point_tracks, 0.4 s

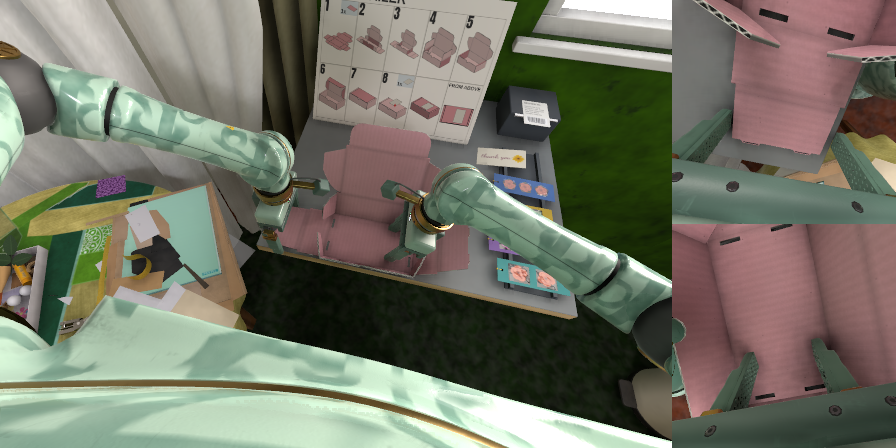R 120 38 618, -32 40 86, 21 -85 47, 60. L -108 2 644, 1 50 87, -21 85 -48, 110. Base. Camera 1374, 0 -49 -87
0: (425.6, 217.3, 0.515)
1: (389.7, 258.2, 0.599)
2: (394.2, 224.7, 0.637)
10: (274.9, 191.2, 0.540)
11: (276.1, 250.3, 0.612)
12: (293.7, 199.6, 0.675)
base: (0.000, 0.000, 0.000)

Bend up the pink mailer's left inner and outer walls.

0: (424.3, 220.0, 0.520)
1: (389.1, 260.0, 0.605)
2: (393.7, 226.6, 0.643)
10: (275.2, 191.4, 0.542)
11: (277.5, 246.9, 0.618)
12: (292.8, 203.2, 0.673)
